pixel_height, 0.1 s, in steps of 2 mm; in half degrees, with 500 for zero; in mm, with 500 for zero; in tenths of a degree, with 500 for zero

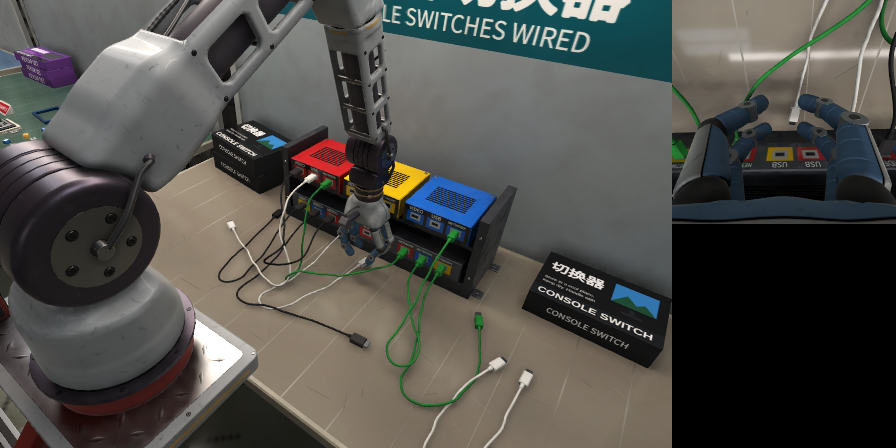R 76 607 723, 1 100 0, -80 0 59, 32, tips 19 -24 146, 18 24 146, -18 24 146, -18 -23 146. Base. Camera 1481, 1 59 80, 100 -2 0

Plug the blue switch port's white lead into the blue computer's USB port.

R359254423499500501501t500500500i500500500m500499499r500501500 B500500500
